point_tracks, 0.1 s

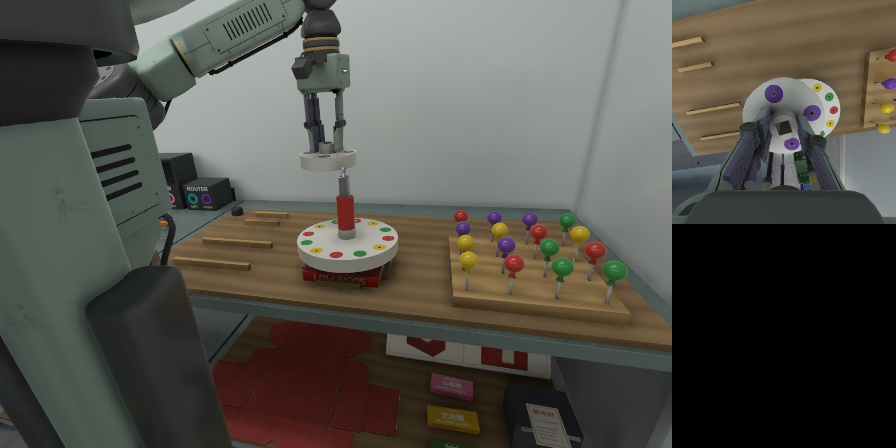R -16 -158 636, 6 92 39, 90 12 -43, 32. Base. Camera 335, -6 -92 -38
0: (322.0, 71.9, 0.589)
1: (314.9, 140.4, 0.647)
2: (338.9, 140.8, 0.625)
base: (0.000, 0.000, 0.000)

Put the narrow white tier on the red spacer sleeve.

0: (330.6, 53.3, 0.538)
1: (325.6, 129.5, 0.593)
2: (345.0, 129.7, 0.573)
